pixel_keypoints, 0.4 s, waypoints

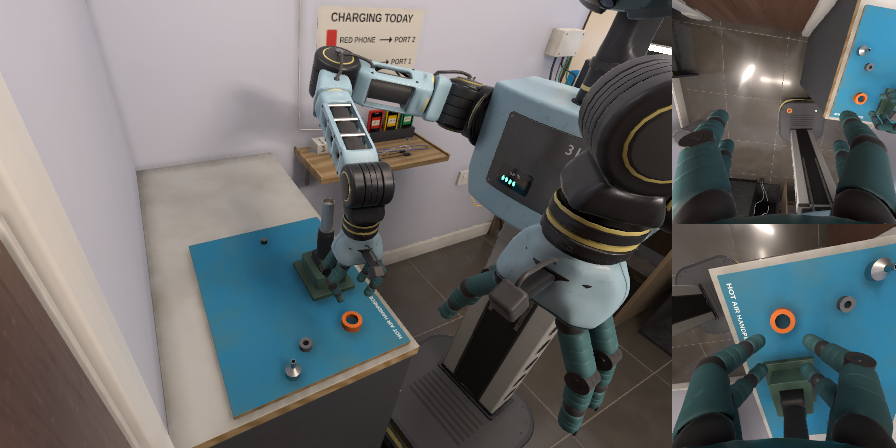R 29 116 665, -7 79 60, -95 14 -30, 38, tips 19 -27 131, 19 27 131, -19 26 131, -19 -27 131. L 170 118 339, -7 80 59, -56 -53 64, 112, tips 19 66 131, 19 -66 131, -19 -66 131, -19 66 131. Base. Camera 586, 7 -80 -59

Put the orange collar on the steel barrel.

R524562528530622529502637518t500500500i500501501m500500500 L734541499622613500744770500 B500500500
